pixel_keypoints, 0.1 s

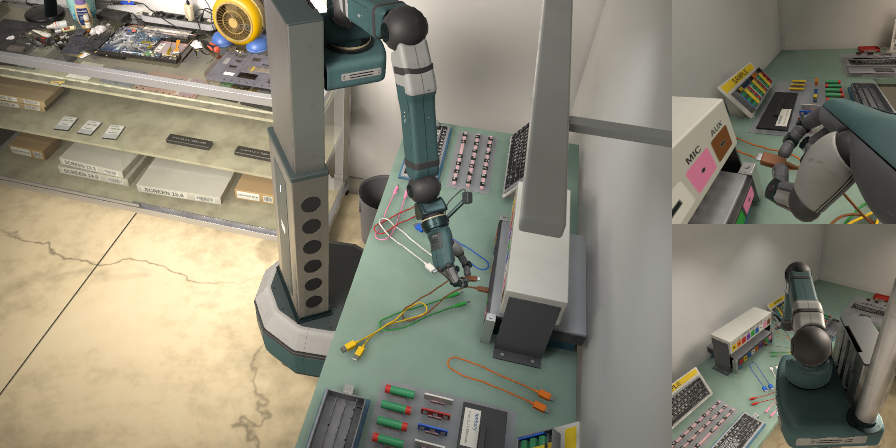R 302 130 1454, 64 71 30, -39 64 -66, 2, tips 17 34 107, 20 57 108, 6 46 62. Base. Camera 1255, 0 -72 -69

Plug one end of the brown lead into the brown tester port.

R611539479642590481641597483t503520488i502482487m500499501 B500500500
